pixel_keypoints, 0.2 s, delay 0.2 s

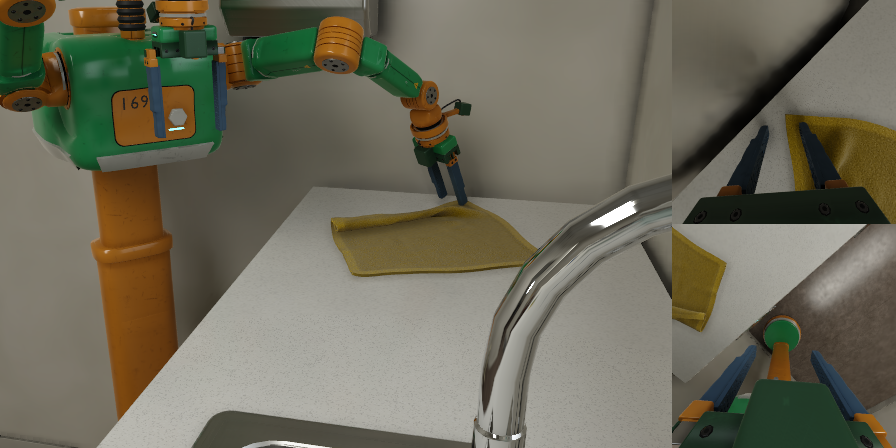R -208 -142 970, 0 94 35, -84 19 -51, 80. L 228 -57 1330, 35 76 55, 59 28 -76, 44. Camera 1341, 0 -94 -35

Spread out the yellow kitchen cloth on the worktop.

R348223500386346500321358500 L598386500622465507606456493
